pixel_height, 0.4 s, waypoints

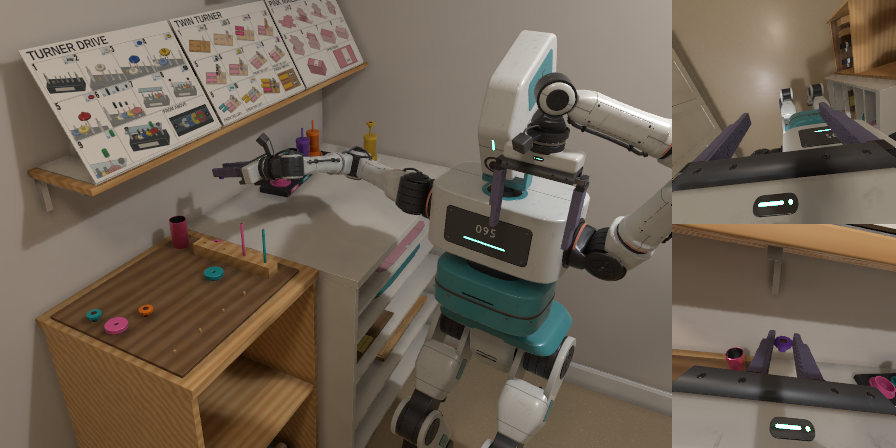R -325 658 1525, -82 26 51, 52 0 85, 33. L 365 525 940, 0 100 0, -79 0 62, 128. Base. Camera 876, 0 48 88, 100 0 0

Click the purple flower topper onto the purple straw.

R221169218500500500490 L528229351500500500500 B501500359
